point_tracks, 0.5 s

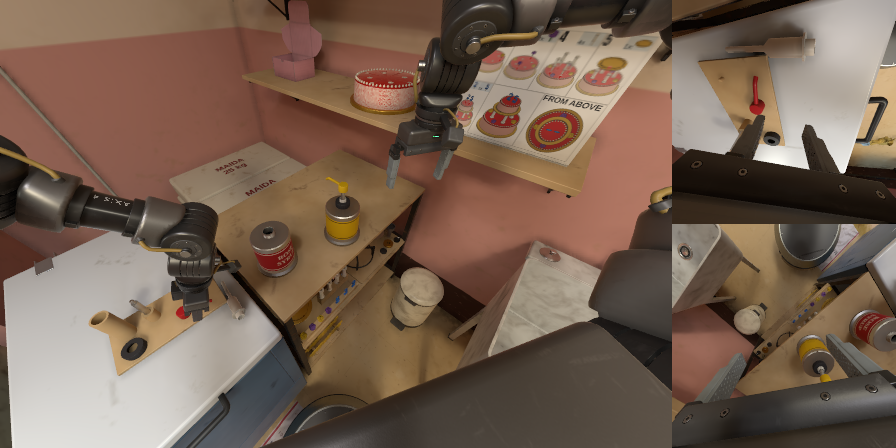R 178 -104 504, 0 69 73, -96 21 -20, 110. L -358 211 578, -36 68 63, 40 73 -56, 52. Camera 707, 0 -69 -73
0: (430.5, 122.5, 0.417)
1: (439.1, 171.9, 0.517)
2: (387.7, 181.5, 0.491)
10: (194.5, 280.5, 0.502)
11: (196.8, 318.2, 0.558)
12: (195.4, 292.2, 0.598)

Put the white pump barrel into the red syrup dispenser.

0: (430.3, 122.6, 0.417)
1: (438.9, 172.0, 0.517)
2: (387.4, 181.6, 0.491)
10: (218.3, 297.5, 0.510)
11: (210.8, 318.2, 0.587)
12: (231.0, 294.8, 0.629)
